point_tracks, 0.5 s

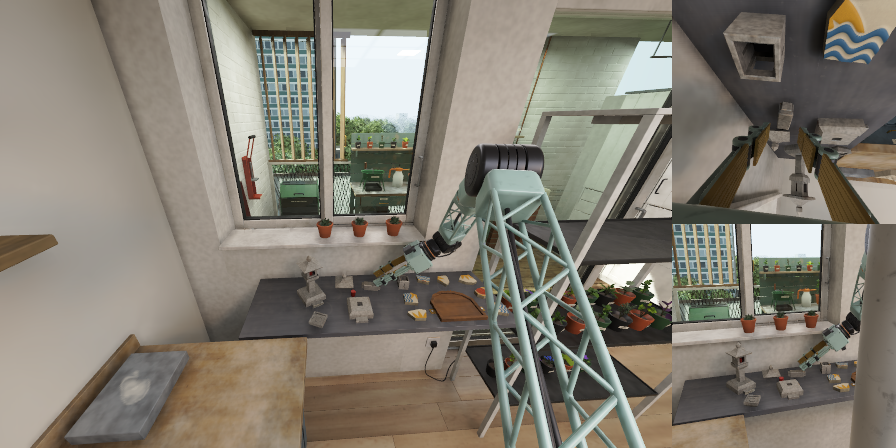R 204 250 1056, -76 54 37, -15 41 -90, 56. Camera 751, 0 -90 -43
0: (400.3, 264.0, 1.012)
1: (378.0, 271.1, 1.090)
2: (378.5, 281.2, 1.022)

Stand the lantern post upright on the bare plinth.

0: (399.9, 264.5, 1.012)
1: (377.8, 271.4, 1.092)
2: (378.1, 281.6, 1.024)
